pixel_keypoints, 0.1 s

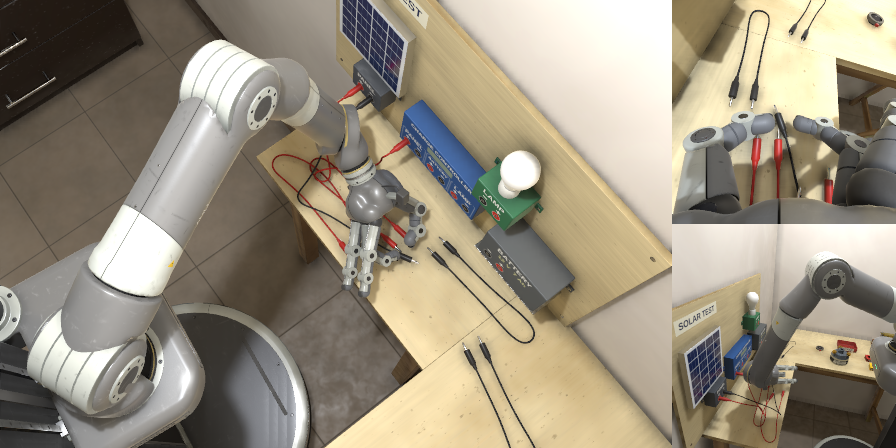R 130 52 1402, 47 79 40, -71 60 -35, 22, tips 0 -24 158, 30 125 157, 0 22 160, -30 123 158. Base. Camera 1388, 0 -30 -95

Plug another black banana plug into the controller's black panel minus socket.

R540466502573533501560550502t500500500i500500499m500500500r500502499 B500500500
